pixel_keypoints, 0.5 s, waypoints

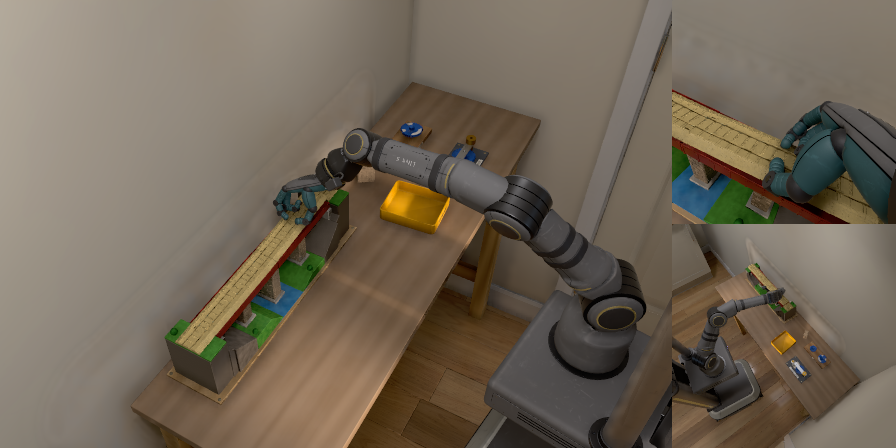R -89 -3 1369, -24 92 32, -87 -35 36, 7, tips 14 24 91, 15 52 92, 6 37 58. Base. Camera 1095, -2 -70 -71

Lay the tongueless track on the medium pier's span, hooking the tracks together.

R470414509459502504450497503t500502499i500497498m500500501 B500500500
